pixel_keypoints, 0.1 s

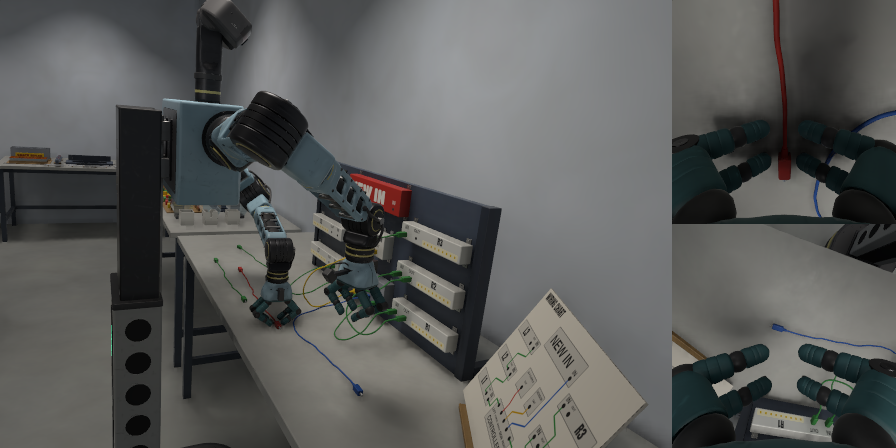R 36 200 1008, -8 97 24, -68 -23 70, 24, tips 19 -20 109, 19 20 109, -19 20 109, -19 -20 109. L -173 286 1354, -8 98 20, 92 -1 40, 24, tips 19 20 109, 19 -20 109, -19 -20 109, -19 20 109. Base. Camera 589, 9 -97 -22

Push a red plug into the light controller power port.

R521560500525647498508633502t500499500i500500500m500500500r500500500 L440590500443649499433651501t500495500i500505500m500505500r500495500 B500500500
